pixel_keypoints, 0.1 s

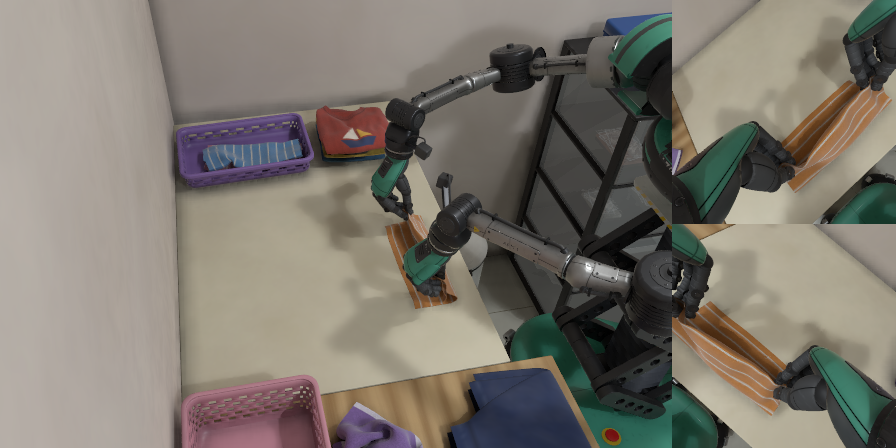R 152 -29 1409, 48 63 60, -82 57 6, 0, tips 17 42 125, 24 54 127, 3 47 126, -12 47 122, -28 49 109. L 195 103 1267, 43 52 74, 90 -29 -32, 0, tips 15 -38 125, 23 -50 126, 3 -47 125, -12 -47 122, -28 -49 109. Base. Camera 1772, 0 -72 -69

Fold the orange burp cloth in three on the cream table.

R536432505568480503561488503t501526489i496484494m501493496l500500500 L567542505600578502587584504t503475489i496515493m501505497l500500500 B500500500
